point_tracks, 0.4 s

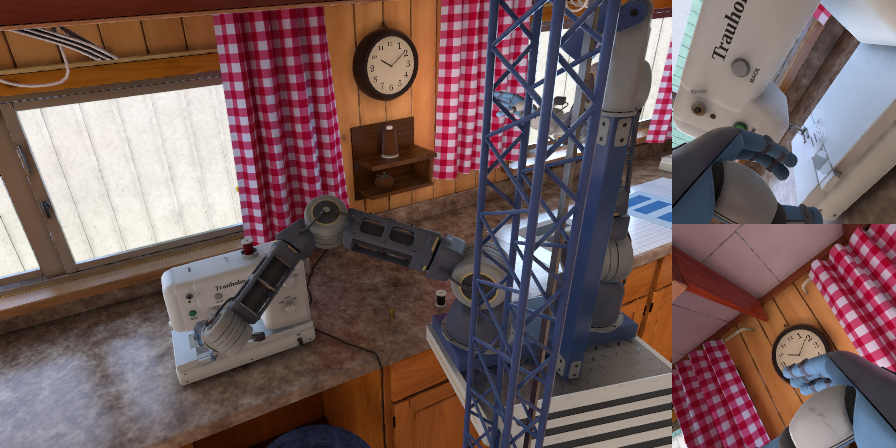R 450 -342 1225, -100 3 -7, -7 -75 65, 81, tips 13 -10 103, 18 89 104, 3 90 105, -11 90 102. L -308 302 1051, -25 79 56, 52 60 -61, 38, tips 13 -13 105, 21 -66 107, 6 -63 106, -9 -34 55. Camera 833, -8 -90 -42
0: (534.1, 102.3, 1.234)
1: (499.1, 113.0, 1.193)
2: (488.1, 92.8, 1.258)
3: (0.013, -0.010, 0.103)
4: (0.018, 0.089, 0.104)
5: (0.003, 0.090, 0.105)
6: (-0.011, 0.090, 0.102)
10: (212.7, 313.9, 0.983)
11: (212.6, 356.3, 1.033)
12: (204.3, 337.7, 1.068)
13: (0.013, -0.013, 0.105)
14: (0.021, -0.066, 0.107)
15: (0.006, -0.063, 0.106)
16: (-0.009, -0.034, 0.055)

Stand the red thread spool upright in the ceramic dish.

0: (534.1, 102.3, 1.235)
1: (499.1, 113.1, 1.193)
2: (488.0, 92.9, 1.259)
10: (214.4, 275.9, 0.951)
11: (212.4, 324.8, 0.991)
12: (207.3, 303.0, 1.040)
13: (0.013, -0.008, 0.104)
14: (0.020, -0.070, 0.105)
15: (0.005, -0.070, 0.106)
16: (-0.009, -0.034, 0.056)
